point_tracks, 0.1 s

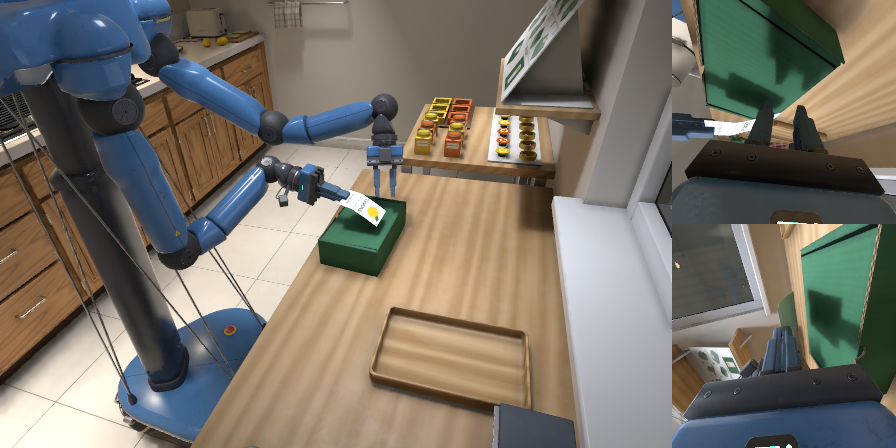R 21 -72 1122, 91 35 -24, -13 77 62, 0. L 132 -85 1160, 2 100 7, 100 -2 -8, 30. Base. Camera 728, -6 -83 -56
0: (301.9, 180.7, 1.150)
1: (343.4, 192.3, 1.115)
2: (342.3, 198.7, 1.128)
10: (383.5, 146.4, 1.152)
11: (393.5, 191.2, 1.158)
12: (374.8, 191.6, 1.162)
base: (0.000, 0.000, 0.000)

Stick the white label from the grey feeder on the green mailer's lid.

0: (302.0, 180.8, 1.151)
1: (343.5, 192.6, 1.116)
2: (342.4, 198.8, 1.129)
10: (383.5, 146.5, 1.151)
11: (393.5, 191.2, 1.157)
12: (374.8, 191.7, 1.161)
base: (0.000, 0.000, 0.001)
